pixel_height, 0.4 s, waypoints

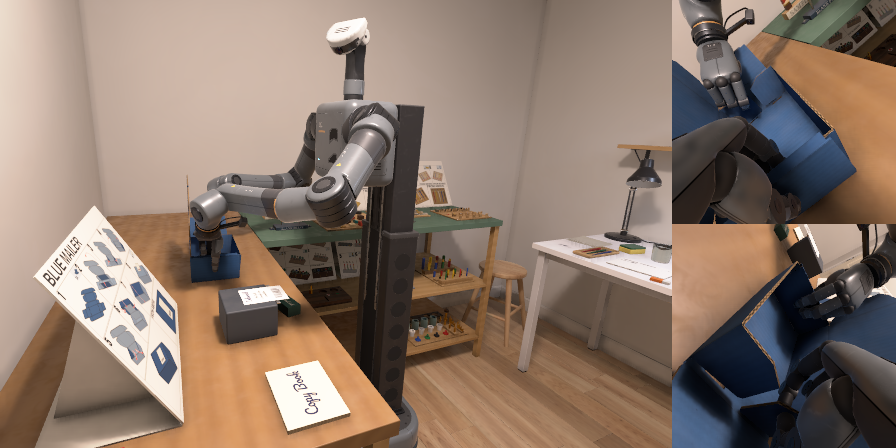R -446 407 1226, -40 90 -15, 29 -3 -96, 0, tips 17 37 107, 24 50 109, 6 45 64, -14 43 56. L -340 405 1031, -1 100 -1, 35 0 -94, 8, tips 17 -35 123, 25 -59 124, 6 -59 122, -14 -43 55. Base. Camera 452, 1 25 97, 100 -4 0

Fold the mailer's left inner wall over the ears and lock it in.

R200244042501500500500t504518489i499486490m500500500r500500500 L213262052501499497492t502476490i500508497m500505498r500500501 B500500500
